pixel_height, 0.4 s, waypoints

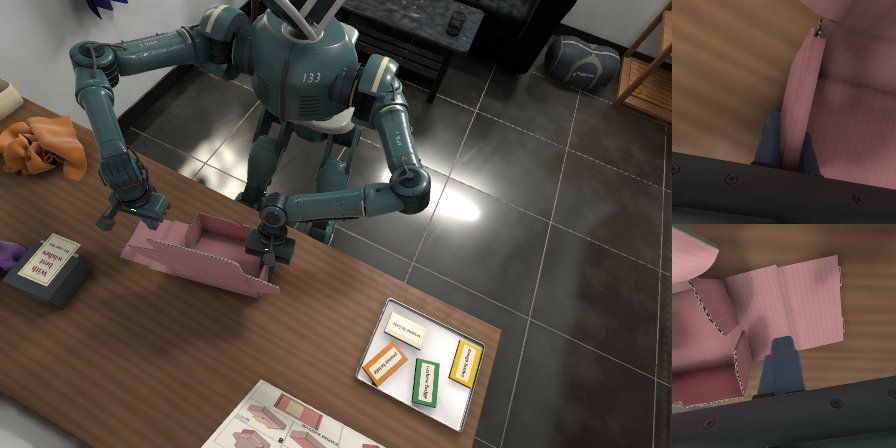R -348 865 458, 0 100 0, -97 0 24, 0. L -73 954 377, -10 92 -38, -97 -1 24, 9. Base. Camera 974, 10 87 49, 99 -11 0

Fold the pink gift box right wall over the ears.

R125226056501490501500 L267275000497500501499 B500500500
